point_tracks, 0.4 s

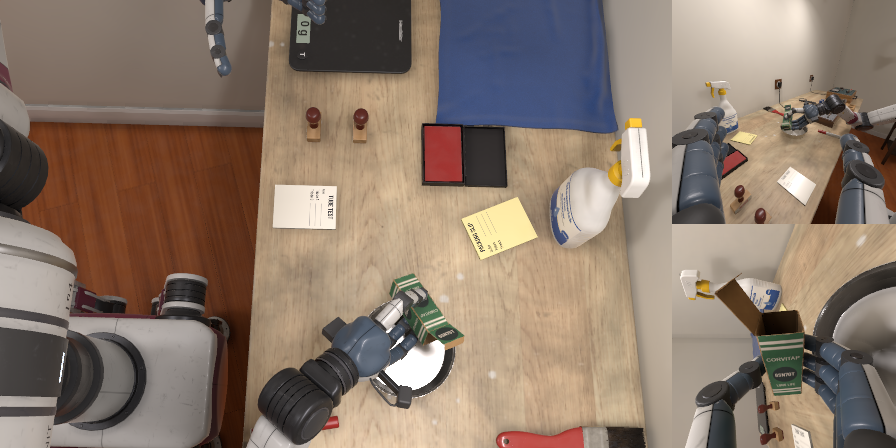R 113 121 906, 70 -45 55, -13 68 72, 32, tips 0 -25 145, 23 25 147, 0 25 147, -23 25 147. L -87 -249 816, 59 80 -16, -81 57 -15, 126, tips 0 76 145, 23 -74 147, 0 -74 147, -23 -74 147. Camera 1885, 0 -28 -96
0: (356.2, 353.1, 0.840)
1: (416.6, 295.8, 0.887)
2: (408.6, 316.5, 0.925)
3: (0.000, -0.025, 0.145)
4: (0.023, 0.025, 0.147)
5: (0.000, 0.025, 0.147)
6: (-0.023, 0.025, 0.147)
10: (217.9, -33.9, 0.835)
11: (222.2, 62.4, 0.806)
12: (314.2, 4.2, 0.827)
13: (0.000, 0.076, 0.145)
14: (0.023, -0.074, 0.147)
15: (0.000, -0.074, 0.147)
16: (-0.023, -0.074, 0.147)

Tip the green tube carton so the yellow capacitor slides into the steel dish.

0: (361.1, 355.4, 0.846)
1: (417.9, 299.8, 0.899)
2: (411.6, 313.7, 0.927)
3: (0.000, -0.017, 0.142)
4: (0.023, 0.021, 0.146)
5: (0.000, 0.021, 0.146)
6: (-0.023, 0.020, 0.146)
10: (218.0, -33.9, 0.835)
11: (222.3, 62.4, 0.806)
12: (314.3, 4.3, 0.827)
